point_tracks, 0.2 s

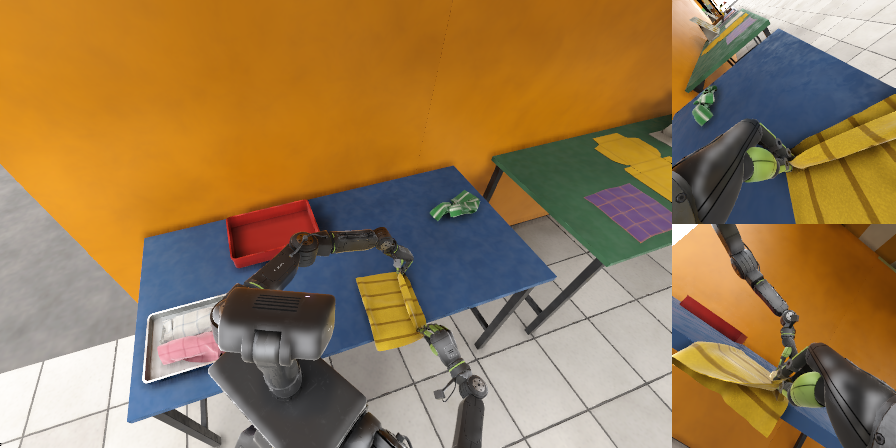R 302 374 1110, -35 -15 92, -26 -93 -25, 0, tips 15 50 122, 24 56 127, 2 49 126, -12 47 122, -28 49 109. L 255 189 1280, -5 74 67, -95 16 -26, 0, tips 13 -44 125, 23 -51 126, 9 -54 128, -13 -47 122, -28 -49 110. Base. Camera 1909, -2 -67 -74
0: (445.3, 348.7, 0.999)
1: (422.7, 333.5, 1.112)
2: (421.6, 328.6, 1.107)
3: (0.015, 0.050, 0.122)
4: (0.024, 0.056, 0.127)
5: (0.002, 0.049, 0.126)
6: (-0.012, 0.047, 0.122)
7: (-0.028, 0.049, 0.109)
10: (404.9, 249.6, 1.199)
11: (396.6, 270.7, 1.277)
12: (401.1, 269.7, 1.282)
13: (0.013, -0.044, 0.125)
14: (0.023, -0.051, 0.126)
15: (0.009, -0.054, 0.128)
16: (-0.013, -0.047, 0.122)
17: (-0.028, -0.049, 0.110)
base: (0.000, 0.000, 0.000)

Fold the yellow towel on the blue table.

0: (445.6, 348.6, 1.000)
1: (423.0, 333.4, 1.113)
2: (421.9, 328.5, 1.108)
3: (0.019, 0.077, 0.106)
4: (0.019, 0.032, 0.116)
5: (0.005, 0.037, 0.119)
6: (-0.012, 0.048, 0.122)
7: (-0.028, 0.050, 0.109)
10: (405.1, 249.6, 1.202)
11: (396.9, 270.8, 1.279)
12: (401.4, 269.8, 1.284)
13: (0.020, -0.083, 0.104)
14: (0.018, -0.028, 0.114)
15: (0.005, -0.039, 0.119)
